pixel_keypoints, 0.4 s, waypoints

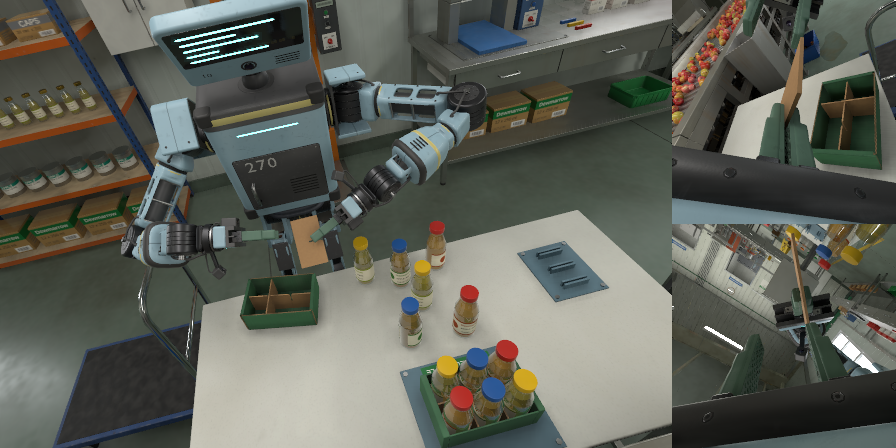R -151 26 845, 100 -6 2, -2 5 100, 43. L -48 31 876, -78 63 -5, -3 4 100, 2. Base. Camera 878, -15 -72 -68

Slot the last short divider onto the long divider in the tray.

R405517531453512542455512524 L517471500479517496479517504 B500500500
